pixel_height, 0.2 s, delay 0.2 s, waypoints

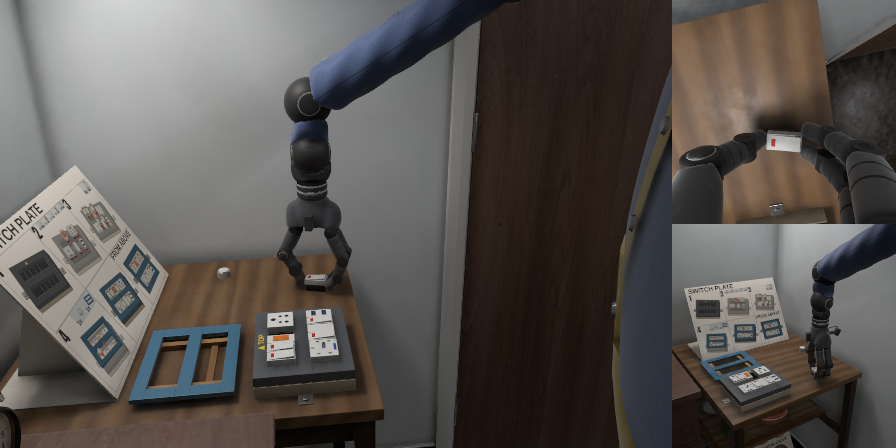R -57 536 1032, 0 100 1, 99 0 -17, 42, tips 0 -33 177, 15 32 178, -15 32 179. Base. Camera 567, -1 38 93, 100 3 0

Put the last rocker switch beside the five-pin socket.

R315275031501500499483t500506498i500495499m500495499 B500500500
